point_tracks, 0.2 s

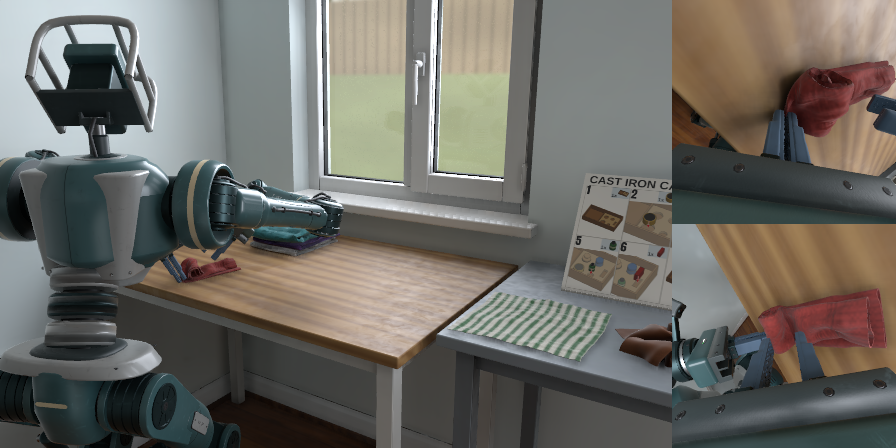R -343 76 1650, -63 77 -10, 63 58 51, 28. L -412 138 1596, 44 82 37, 83 -53 20, 3. Base. Camera 1291, -1 -97 -24
0: (237.6, 216.8, 1.662)
1: (202.8, 245.8, 1.637)
2: (215.8, 255.6, 1.662)
10: (154.1, 238.4, 1.552)
11: (182.7, 273.0, 1.598)
12: (175.1, 277.8, 1.593)
base: (0.000, 0.000, 0.000)

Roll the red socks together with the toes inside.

0: (240.1, 216.4, 1.660)
1: (205.0, 245.2, 1.637)
2: (218.0, 255.1, 1.661)
10: (154.1, 238.5, 1.552)
11: (183.1, 272.9, 1.598)
12: (174.7, 278.1, 1.593)
